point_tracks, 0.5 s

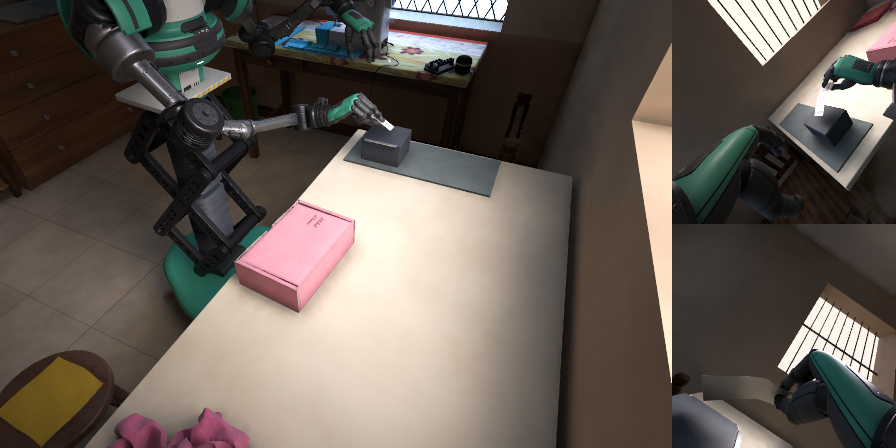R 119 -283 1128, 88 47 9, 40 -61 -69, 0, tips 15 40 123, 17 50 125, 6 45 62, -10 43 56, -22 42 51. L 80 -526 1306, 15 82 55, -69 -30 65, 65, tips 15 -6 124, 24 -87 126, 7 -87 125, -10 -40 66, -22 -39 60. Base. Camera 697, 0 -75 -66
0: (339.9, 97.3, 1.118)
1: (376.8, 122.0, 1.135)
2: (380.2, 116.3, 1.121)
3: (0.015, 0.040, 0.123)
4: (0.017, 0.050, 0.125)
5: (0.006, 0.045, 0.062)
6: (-0.010, 0.043, 0.056)
7: (-0.022, 0.042, 0.051)
10: (355.6, 14.5, 1.240)
11: (350.7, 55.8, 1.333)
12: (370.5, 56.8, 1.278)
13: (0.015, -0.006, 0.124)
14: (0.024, -0.087, 0.126)
15: (0.007, -0.087, 0.125)
16: (-0.010, -0.040, 0.066)
17: (-0.022, -0.039, 0.060)
base: (0.000, 0.000, 0.000)

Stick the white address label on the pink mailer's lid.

0: (339.9, 97.1, 1.117)
1: (376.8, 121.9, 1.134)
2: (380.3, 116.1, 1.120)
3: (0.018, 0.056, 0.117)
4: (0.021, 0.031, 0.116)
6: (-0.010, 0.044, 0.056)
7: (-0.021, 0.041, 0.051)
10: (355.6, 14.5, 1.240)
11: (350.6, 55.7, 1.334)
12: (370.5, 56.8, 1.278)
13: (0.015, -0.007, 0.124)
14: (0.024, -0.086, 0.126)
17: (-0.022, -0.040, 0.059)
base: (0.010, -0.077, -0.045)
